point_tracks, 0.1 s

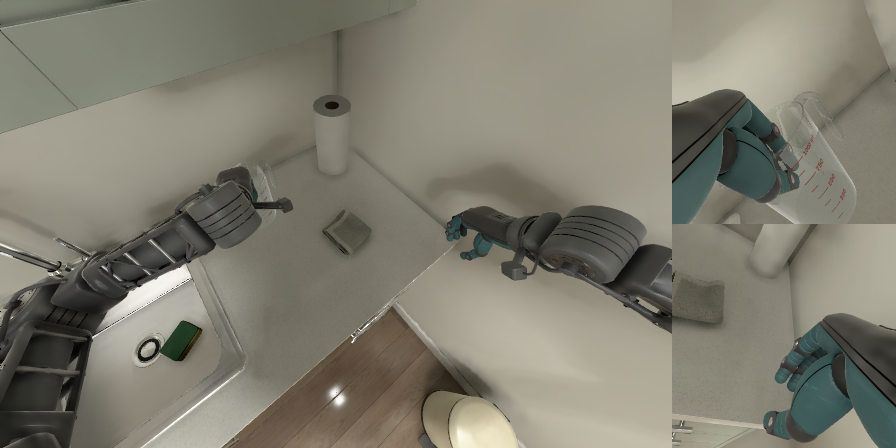R 268 46 502, 0 53 85, -29 -81 50, 30, tips 15 24 124, 21 69 125, 4 69 125, -13 70 122. L -195 -58 533, -10 28 95, 36 90 -23, 0, tips 16 -39 124, 22 -54 126, 4 -52 124, -13 -54 122. Base. Head 8 58. Camera 1525, 0 -53 -85
0: (489.5, 213.1, 0.400)
1: (464.8, 254.3, 0.489)
2: (451.8, 234.5, 0.514)
3: (0.015, 0.024, 0.124)
4: (0.021, 0.069, 0.125)
5: (0.004, 0.069, 0.125)
6: (-0.013, 0.070, 0.122)
10: (234.3, 172.6, 0.419)
11: (251.8, 201.9, 0.531)
12: (249.4, 194.3, 0.535)
13: (0.016, -0.039, 0.124)
14: (0.022, -0.054, 0.126)
15: (0.004, -0.052, 0.124)
16: (-0.013, -0.054, 0.122)
base: (0.000, 0.000, 0.000)
head: (0.139, 1.012)

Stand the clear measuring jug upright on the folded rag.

0: (489.5, 213.0, 0.400)
1: (464.8, 254.3, 0.489)
2: (451.7, 234.3, 0.514)
4: (0.021, 0.070, 0.125)
6: (-0.013, 0.069, 0.122)
10: (239.2, 173.6, 0.418)
11: (255.5, 202.2, 0.530)
12: (253.3, 194.5, 0.535)
13: (0.016, -0.059, 0.116)
14: (0.020, -0.041, 0.120)
15: (0.004, -0.049, 0.123)
16: (-0.012, -0.050, 0.120)
